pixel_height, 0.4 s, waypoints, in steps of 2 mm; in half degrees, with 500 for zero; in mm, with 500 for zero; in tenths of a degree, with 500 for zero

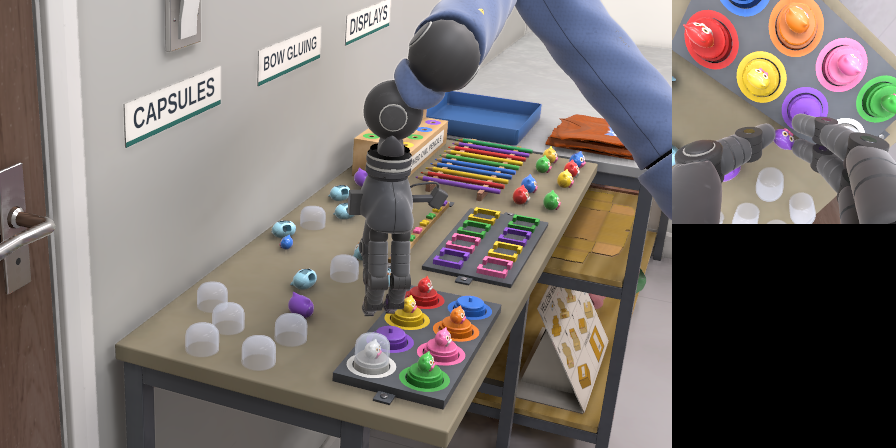R 85 600 1233, -2 100 0, 19 0 -98, 17, tips 0 -21 177, 15 18 177, -15 20 178. Base. Camera 1452, 2 37 93, 100 -5 0

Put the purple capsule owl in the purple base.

R398297430499495499485t500503498i500500500m500495499 B500500500
